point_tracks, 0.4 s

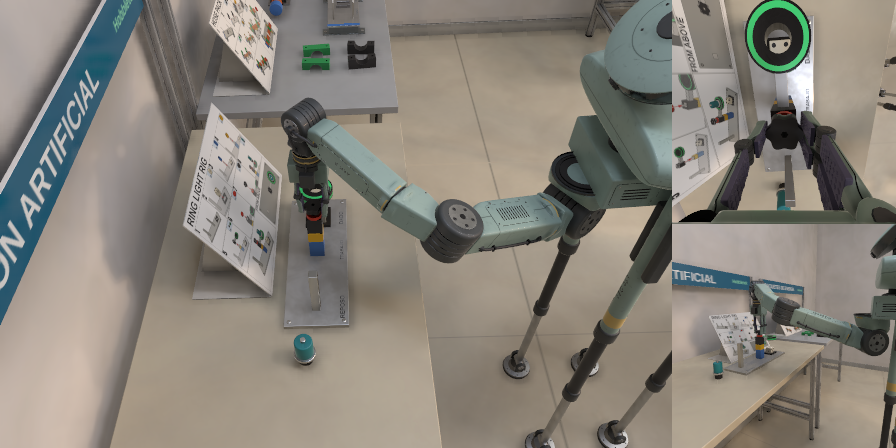R -53 -44 1324, 4 66 75, 100 2 -8, 41. Camera 1979, -4 -67 -74
0: (307.8, 165.6, 1.234)
1: (298.8, 203.7, 1.326)
2: (325.1, 204.2, 1.322)

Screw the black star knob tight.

0: (308.0, 165.7, 1.234)
1: (305.7, 197.7, 1.338)
2: (317.9, 210.9, 1.309)
